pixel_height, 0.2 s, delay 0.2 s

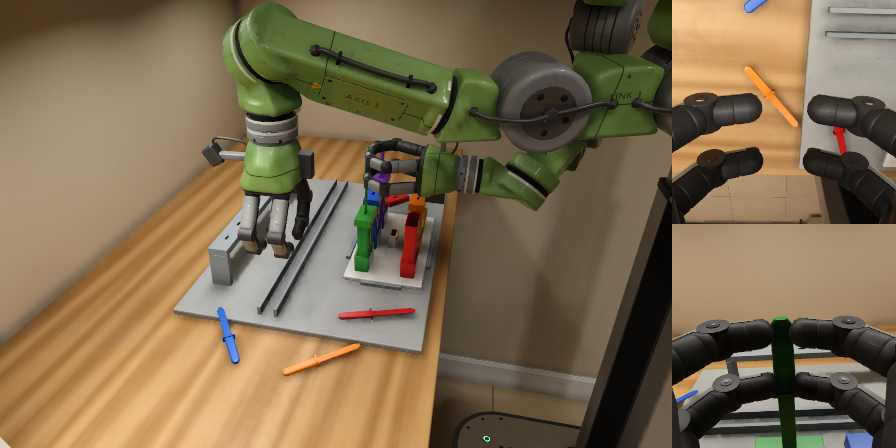R 44 338 802, -97 -2 25, 25 2 97, 8, tips 18 -13 129, 18 11 130, -18 13 130, -18 -12 130. L -75 370 602, 0 100 0, 24 0 97, 24, tips 18 20 131, 18 -20 130, -18 -20 130, -18 20 131. Base. Camera 549, 0 49 87, 100 0 0

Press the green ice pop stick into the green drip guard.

R362188164500500500492t500504498i500492495m500491495r500510494 L279244179500500500501t500500500i500499500m500499500r500501499 B500500500
